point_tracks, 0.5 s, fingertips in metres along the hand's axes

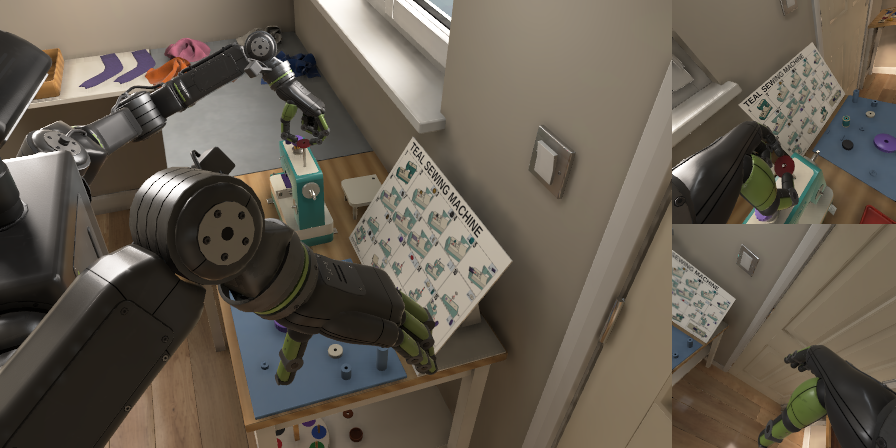R 12 119 510, 1 77 64, 96 -20 22, 96, tips 15 -12 123, 21 106 124, 4 106 125, -13 107 122, -28 104 102. L -70 -173 1244, -5 91 42, -98 -14 17, 15, tips 17 -25 107, 17 -66 108, 6 -45 63, -10 -43 56, -22 -42 51. Base. Camera 930, -1 -77 -64
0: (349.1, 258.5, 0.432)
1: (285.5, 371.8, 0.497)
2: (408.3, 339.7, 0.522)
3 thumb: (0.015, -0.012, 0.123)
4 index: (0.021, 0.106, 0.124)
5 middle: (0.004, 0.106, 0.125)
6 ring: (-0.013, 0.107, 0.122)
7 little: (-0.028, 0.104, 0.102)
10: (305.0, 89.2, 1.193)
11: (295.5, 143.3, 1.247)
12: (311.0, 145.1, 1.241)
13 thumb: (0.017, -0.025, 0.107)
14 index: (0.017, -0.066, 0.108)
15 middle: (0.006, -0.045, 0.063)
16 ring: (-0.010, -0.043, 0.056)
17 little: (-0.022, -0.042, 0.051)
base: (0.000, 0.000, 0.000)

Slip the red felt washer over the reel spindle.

0: (348.8, 258.5, 0.432)
1: (285.3, 371.7, 0.497)
2: (408.1, 339.6, 0.522)
10: (305.3, 94.1, 1.201)
11: (299.2, 148.1, 1.253)
12: (308.0, 149.1, 1.249)
13 thumb: (0.017, -0.035, 0.102)
14 index: (0.019, -0.055, 0.104)
16 ring: (-0.010, -0.042, 0.056)
17 little: (-0.021, -0.041, 0.051)
